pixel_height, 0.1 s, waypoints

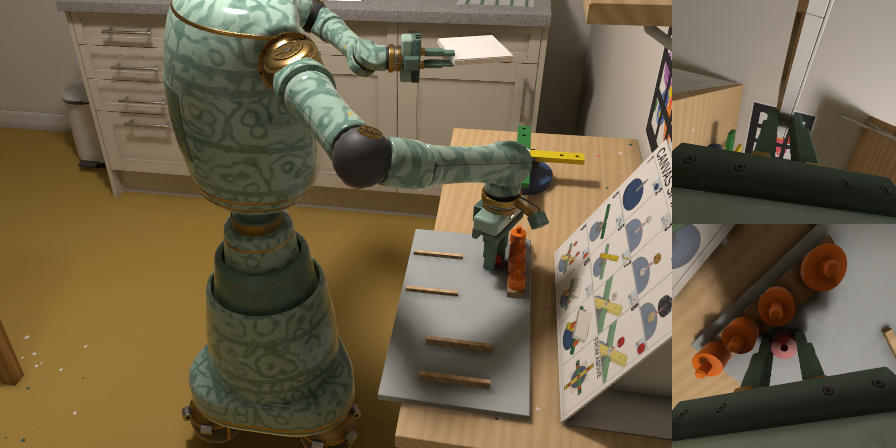R 261 844 1069, -1 100 0, -62 -1 -78, 29. L 250 695 1688, 100 3 -4, 3 -100 1, 15. Base. Camera 870, -3 57 82, 100 5 0

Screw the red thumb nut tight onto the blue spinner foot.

R495241065501501499489 L448057175501499500492 B500500500
